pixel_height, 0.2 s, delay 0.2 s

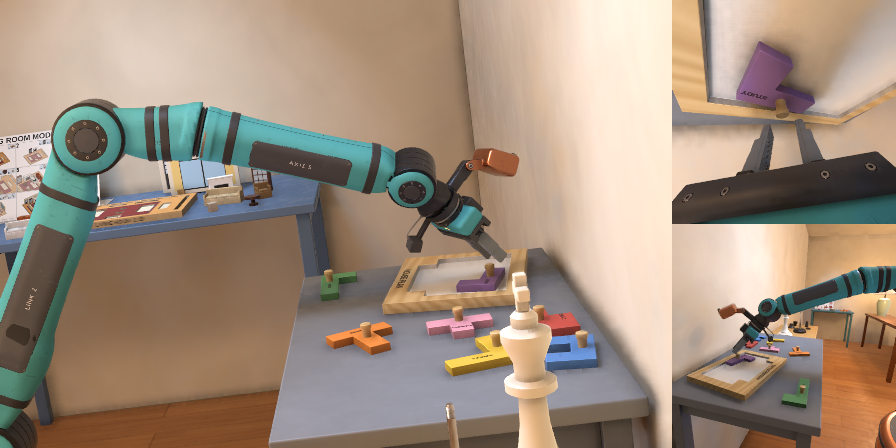R 221 483 1877, 59 75 29, -44 0 90, 31. Camera 551, -3 20 98, 99 14 0

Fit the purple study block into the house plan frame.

R480253071497507487507
